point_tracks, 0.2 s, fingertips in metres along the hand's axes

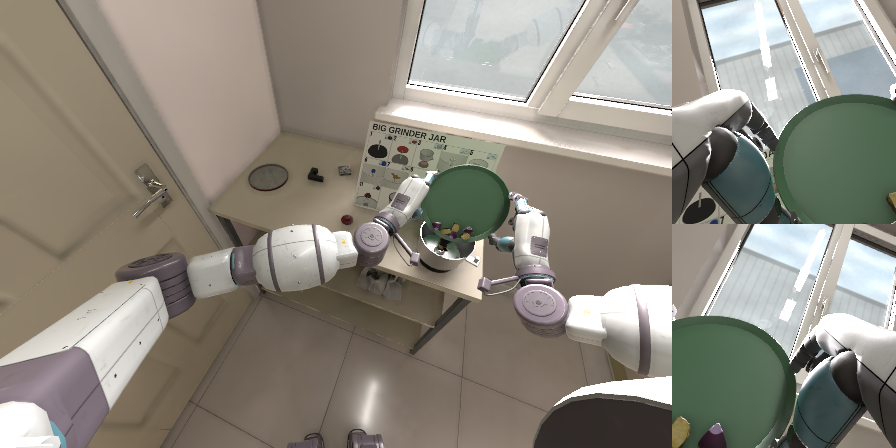R 428 -17 650, 10 -34 93, 26 -90 -36, 62, tips 14 2 152, 19 114 154, 8 54 91. L 254 -82 700, 61 -15 78, -21 92 34, 59, tips 15 -5 153, 19 -111 155, 9 -56 79. Base. Camera 1523, 0 -63 -78
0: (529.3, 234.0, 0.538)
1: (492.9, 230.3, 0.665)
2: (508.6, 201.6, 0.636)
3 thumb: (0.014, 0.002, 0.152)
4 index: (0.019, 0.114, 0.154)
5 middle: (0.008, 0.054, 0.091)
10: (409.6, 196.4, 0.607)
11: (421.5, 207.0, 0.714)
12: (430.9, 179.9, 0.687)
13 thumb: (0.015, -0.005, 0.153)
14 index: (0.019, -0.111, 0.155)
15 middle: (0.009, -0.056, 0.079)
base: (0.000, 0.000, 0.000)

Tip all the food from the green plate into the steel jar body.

0: (525.5, 239.5, 0.534)
1: (491.3, 229.6, 0.659)
2: (507.2, 202.4, 0.623)
3 thumb: (0.021, 0.003, 0.153)
4 index: (0.021, 0.112, 0.155)
5 middle: (0.008, 0.054, 0.090)
10: (410.3, 203.2, 0.600)
11: (424.9, 206.3, 0.701)
12: (432.7, 184.6, 0.674)
13 thumb: (0.021, -0.012, 0.154)
14 index: (0.022, -0.104, 0.156)
